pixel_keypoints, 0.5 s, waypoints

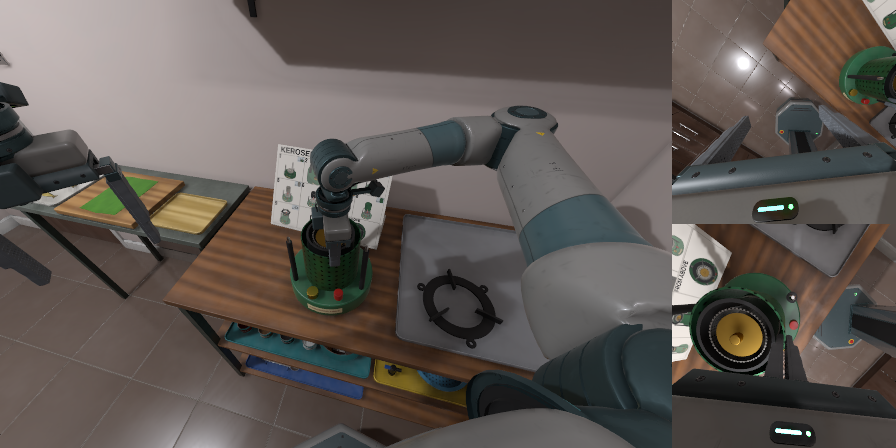R -4 85 604, 0 71 70, 12 70 -70, 4. L -351 42 372, 0 72 70, 84 -38 39, 128. Base. Camera 686, 0 -72 -70

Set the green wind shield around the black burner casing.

R497499500497542508499562491 L197442499 B500500500
